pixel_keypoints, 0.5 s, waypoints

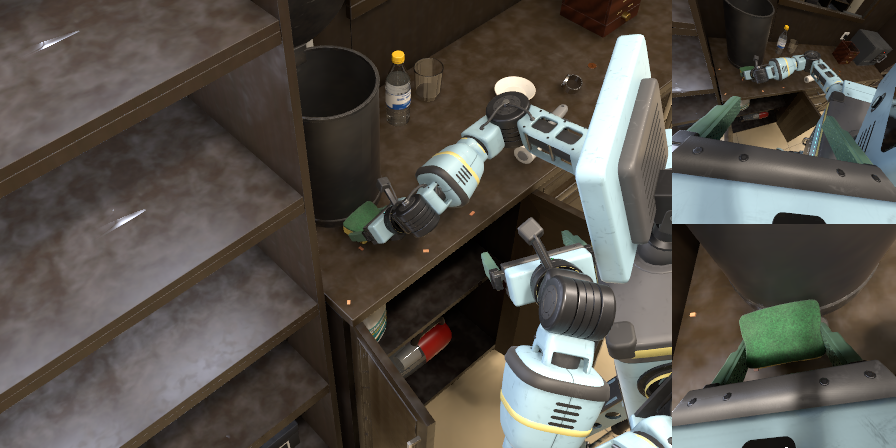R 74 1 1836, -47 9 88, 68 -60 42, 84. L 279 38 1143, -5 -30 95, 96 -27 -3, 110. Camera 1812, -6 -65 -76

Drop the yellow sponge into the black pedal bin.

R585399395526419381549376389 L714582501
